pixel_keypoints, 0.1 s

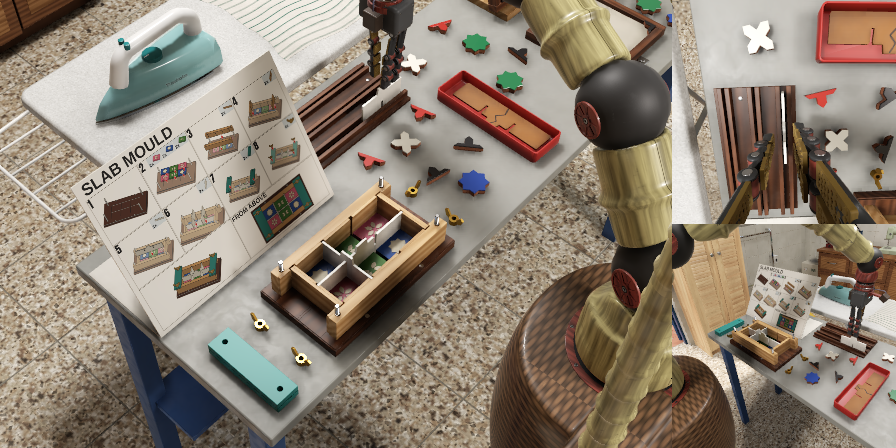R 89 -291 1839, 0 63 77, 74 52 -43, 24. Base. Camera 2207, 0 -62 -78

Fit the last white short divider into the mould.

R547201503537267504553283504 B500500500
